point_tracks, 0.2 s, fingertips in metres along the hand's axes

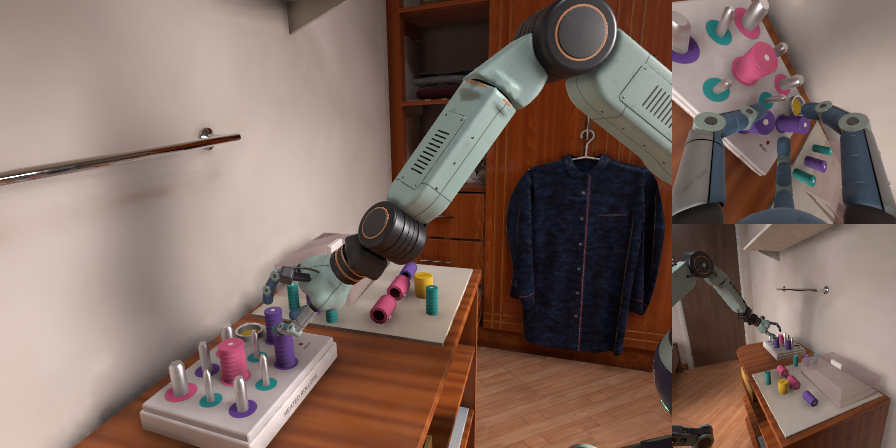R -92 151 779, -69 55 48, 4 -63 78, 47, tips 0 -31 146, 27 15 147, -28 16 146. Base. Camera 486, -7 -96 -27
0: (329.0, 277.3, 0.722)
1: (278.2, 328.0, 0.753)
2: (283.3, 297.2, 0.805)
3 thumb: (0.000, -0.031, 0.146)
4 index: (0.027, 0.015, 0.147)
5 middle: (-0.028, 0.016, 0.146)
base: (0.000, 0.000, 0.000)

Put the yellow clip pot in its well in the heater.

0: (348.7, 259.1, 0.750)
1: (298.3, 311.5, 0.776)
2: (302.9, 277.4, 0.839)
3 thumb: (0.000, -0.039, 0.146)
4 index: (0.034, 0.020, 0.147)
5 middle: (-0.034, 0.020, 0.146)
